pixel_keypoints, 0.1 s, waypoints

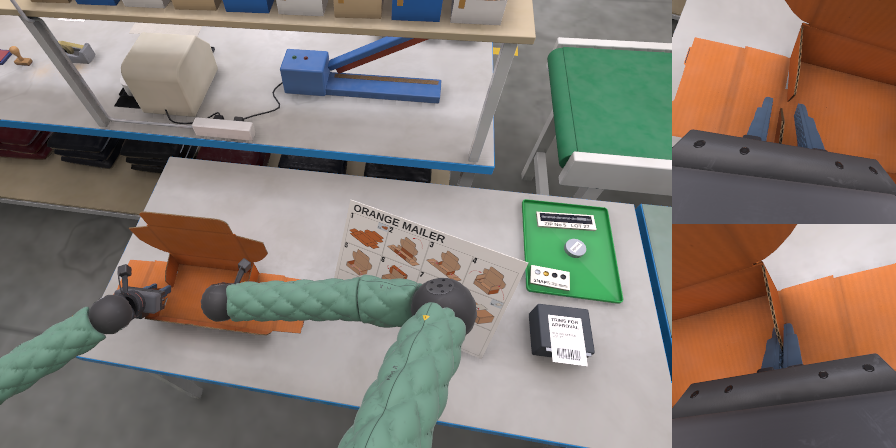R -234 183 1199, 14 2 99, 98 12 -14, 2. L -482 178 1191, 14 -13 98, 99 10 -13, 30. Base. Camera 1125, -6 -52 -85

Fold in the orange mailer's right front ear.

R401607507414598506419600507 L304611519336595518322592517
